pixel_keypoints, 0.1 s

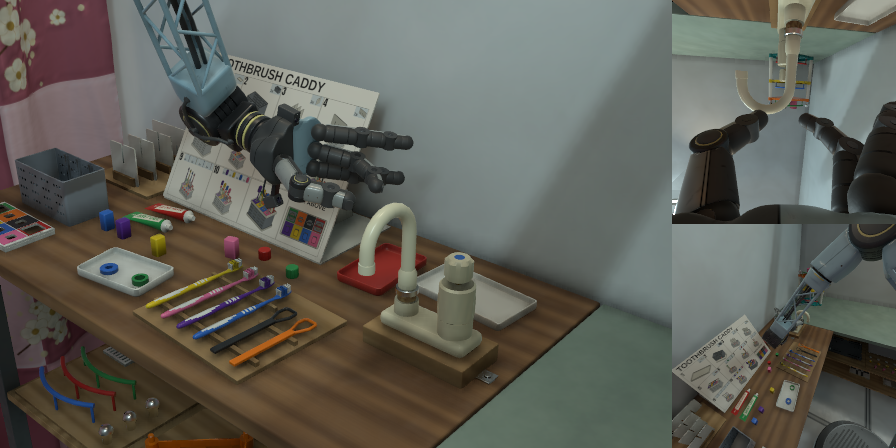R 28 -48 1167, 77 45 -45, 62 -34 71, 42, tips 0 -34 176, 30 124 158, 0 31 178, -30 124 158. Camera 683, 0 -90 -44

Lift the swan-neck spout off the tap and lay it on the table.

R461414520507481518536458518t500500500i500501499m500501500r500501499
